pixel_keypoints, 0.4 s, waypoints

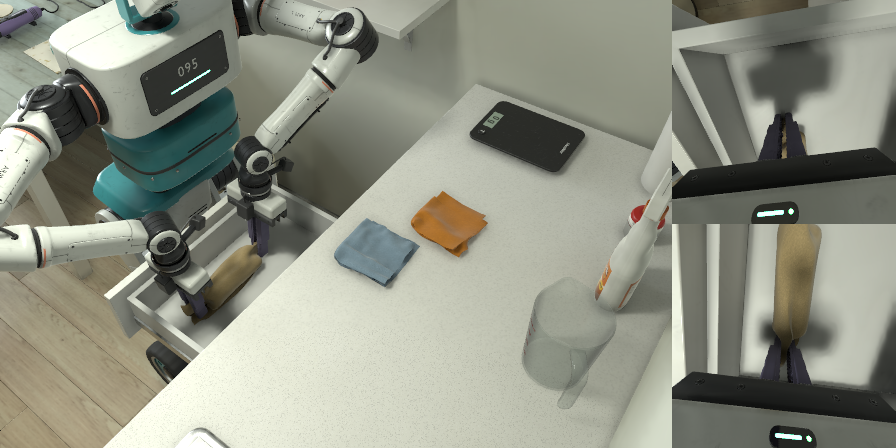R -288 177 1280, 8 62 78, 79 43 -43, 11. L -172 56 1388, -3 74 67, 80 43 -43, 7. Base. Camera 1837, -3 -68 -74

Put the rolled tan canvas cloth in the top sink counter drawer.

R346577499351612505373636493 L422474499435544493413524506 B500500500
